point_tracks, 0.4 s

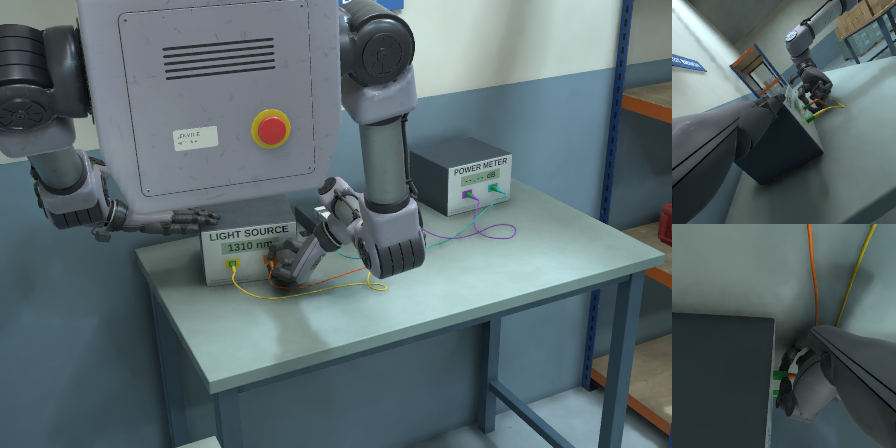R -146 78 1671, -96 -6 28, -4 100 8, 0, tips 14 37 107, 22 58 111, 5 45 62, -12 42 55, -28 40 50. L -328 60 1673, 42 75 51, -84 54 -10, 29, tips 56 -104 74, 30 -143 97, 5 -153 102, -20 -145 98, -44 -122 85. Base. Camera 789, -3 -92 -40
0: (319.9, 264.7, 1.637)
1: (265.2, 255.8, 1.670)
2: (264.9, 265.3, 1.672)
3: (0.014, 0.037, 0.107)
4: (0.022, 0.058, 0.111)
5: (0.005, 0.045, 0.062)
6: (-0.012, 0.042, 0.055)
7: (-0.028, 0.040, 0.050)
10: (146.7, 207.8, 1.612)
11: (167.7, 258.0, 1.670)
12: (187.9, 245.2, 1.675)
13: (0.056, -0.104, 0.074)
14: (0.030, -0.143, 0.097)
15: (0.005, -0.153, 0.102)
16: (-0.020, -0.145, 0.098)
17: (-0.044, -0.122, 0.085)
base: (0.000, 0.000, 0.000)

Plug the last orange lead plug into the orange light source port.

0: (320.0, 265.9, 1.634)
1: (265.3, 255.1, 1.668)
2: (264.9, 268.4, 1.670)
3: (0.015, 0.031, 0.109)
4: (0.023, 0.063, 0.110)
5: (0.005, 0.043, 0.070)
6: (-0.012, 0.041, 0.060)
7: (-0.028, 0.039, 0.055)
10: (150.4, 215.3, 1.615)
11: (169.2, 265.8, 1.670)
12: (183.8, 258.1, 1.676)
13: (0.055, -0.104, 0.074)
14: (0.026, -0.123, 0.114)
15: (0.004, -0.132, 0.120)
16: (-0.019, -0.140, 0.102)
